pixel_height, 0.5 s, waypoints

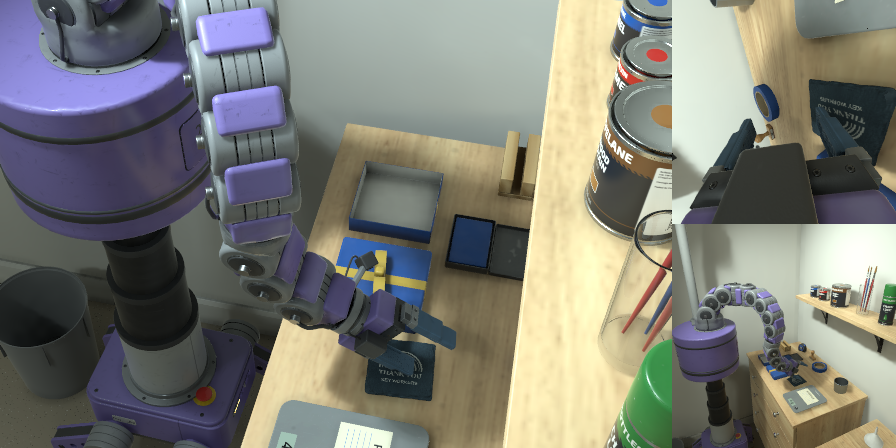R 130 1144 746, 82 57 -11, -56 82 7, 87. Camera 1212, 0 76 66, 100 0 0

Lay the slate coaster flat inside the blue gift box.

R425355056
